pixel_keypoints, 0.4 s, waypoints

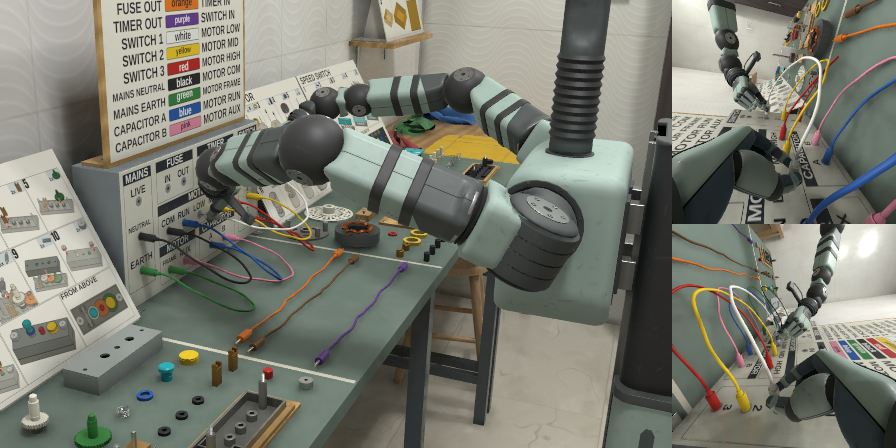R -150 -106 1625, -60 76 25, -34 4 -94, 1, tips 12 30 105, 13 50 106, 6 37 56, -8 35 49. L -223 -19 1464, -45 64 62, -35 52 -78, 2, tips 12 -28 104, 13 -49 105, 5 -38 56, -8 -35 50. Base. Camera 566, 3 -95 -32

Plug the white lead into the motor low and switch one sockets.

R458351501426420499423421503t502513496i502489496m500500498r500501498 L399417500372487501377480499t500488496i502512495m500500498r500500500 B500500500
